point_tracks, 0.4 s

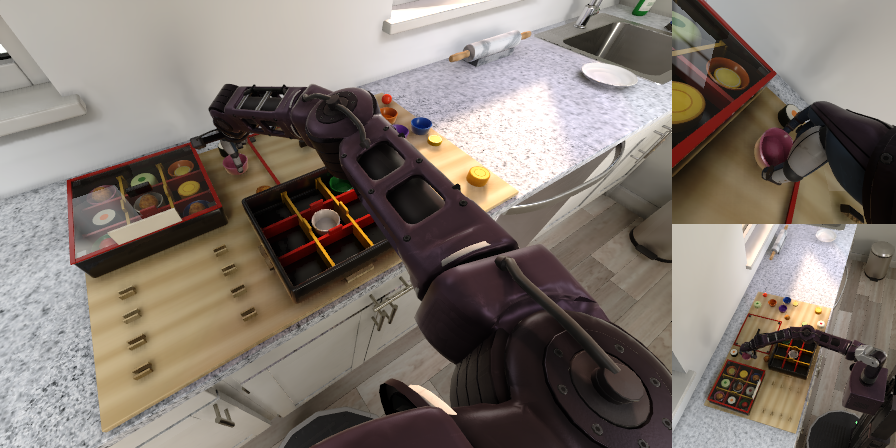R -240 -152 705, 0 62 79, -52 -67 53, 35, tips 13 6 105, 13 70 105, 6 36 58, -8 34 52, -17 33 47. Base. Camera 1420, 0 -62 -79
0: (217.7, 112.9, 0.611)
1: (237.7, 165.5, 0.691)
2: (229.8, 152.6, 0.720)
3: (0.013, 0.006, 0.105)
4: (0.013, 0.070, 0.105)
5: (0.006, 0.036, 0.058)
6: (-0.008, 0.034, 0.052)
7: (-0.017, 0.033, 0.047)
base: (0.000, 0.000, 0.000)

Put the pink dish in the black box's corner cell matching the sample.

0: (211.8, 91.6, 0.573)
1: (233.1, 147.9, 0.657)
2: (226.0, 138.8, 0.678)
3: (0.014, 0.012, 0.105)
4: (0.013, 0.064, 0.105)
5: (0.006, 0.037, 0.056)
6: (-0.008, 0.035, 0.050)
7: (-0.018, 0.034, 0.046)
